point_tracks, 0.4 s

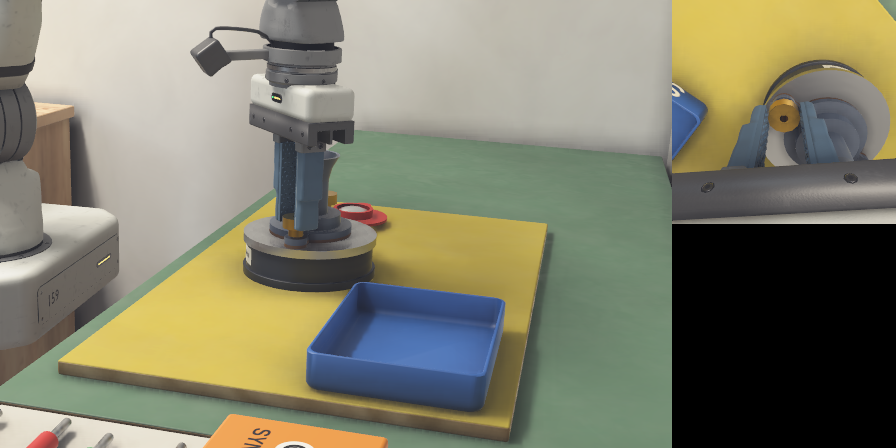R -36 -11 936, -5 96 27, -52 -25 82, 26. Camera 325, 4 -96 -27
0: (300.3, 80.7, 0.903)
1: (307.9, 217.2, 0.917)
2: (283.7, 205.1, 0.954)

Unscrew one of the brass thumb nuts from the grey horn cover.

0: (300.6, 80.9, 0.904)
1: (305.2, 213.0, 0.931)
2: (286.2, 209.6, 0.940)
